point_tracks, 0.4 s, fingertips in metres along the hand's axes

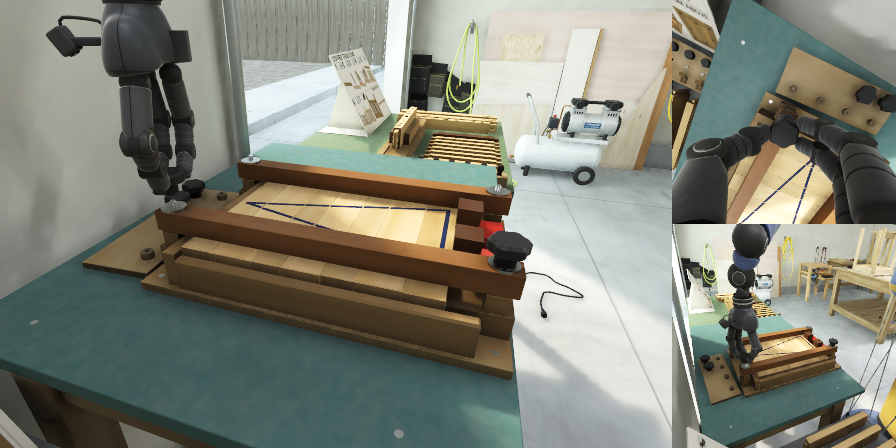R -209 -68 475, -2 89 46, -9 -46 88, 30, tips 0 -27 176, 15 25 178, -15 26 178. Base. Camera 310, 1 -89 -46
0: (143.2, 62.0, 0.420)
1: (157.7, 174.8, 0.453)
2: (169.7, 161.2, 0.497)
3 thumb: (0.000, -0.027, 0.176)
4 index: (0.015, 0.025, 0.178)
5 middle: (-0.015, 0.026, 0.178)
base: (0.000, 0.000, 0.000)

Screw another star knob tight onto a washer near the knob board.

0: (144.6, 67.4, 0.423)
1: (160.9, 176.9, 0.463)
2: (169.1, 167.2, 0.493)
3 thumb: (0.000, -0.014, 0.172)
4 index: (0.015, 0.015, 0.175)
5 middle: (-0.015, 0.014, 0.175)
